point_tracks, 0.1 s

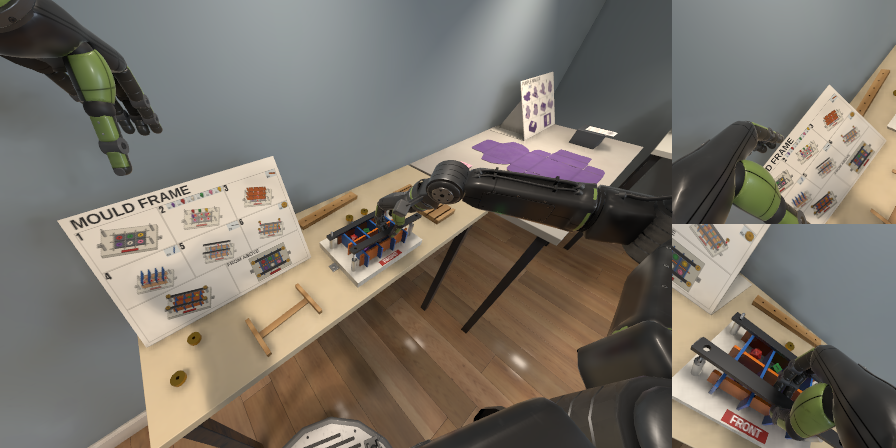R 138 17 631, 1 74 67, -59 -54 60, 13, tips 15 32 124, 23 59 125, 6 59 125, -10 42 56, -22 42 51. L -245 -101 290, 0 74 67, 29 65 -71, 96, tips 15 12 123, 21 -106 124, 4 -106 125, -13 -107 122, -28 -104 102. Base. Camera 546, 0 -74 -68
0: (393.8, 192.0, 0.550)
1: (391.2, 232.6, 0.621)
2: (382.3, 225.9, 0.641)
3: (0.015, 0.032, 0.124)
4: (0.023, 0.059, 0.125)
5: (0.006, 0.059, 0.125)
6: (-0.010, 0.042, 0.056)
7: (-0.022, 0.042, 0.051)
10: (59.3, 9.2, 0.209)
11: (119.8, 162.7, 0.249)
12: (148.7, 124.3, 0.331)
13: (0.015, 0.012, 0.123)
14: (0.021, -0.106, 0.124)
15: (0.004, -0.106, 0.125)
16: (-0.013, -0.107, 0.122)
17: (-0.028, -0.104, 0.102)
base: (0.000, 0.000, 0.000)

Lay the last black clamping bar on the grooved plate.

0: (393.5, 192.0, 0.551)
1: (389.2, 231.3, 0.625)
2: (383.7, 227.2, 0.637)
3: (0.015, 0.052, 0.117)
4: (0.022, 0.050, 0.121)
5: (0.006, 0.049, 0.121)
6: (-0.011, 0.043, 0.056)
7: (-0.021, 0.041, 0.052)
10: (59.4, 9.2, 0.209)
11: (119.9, 162.7, 0.249)
12: (148.8, 124.3, 0.331)
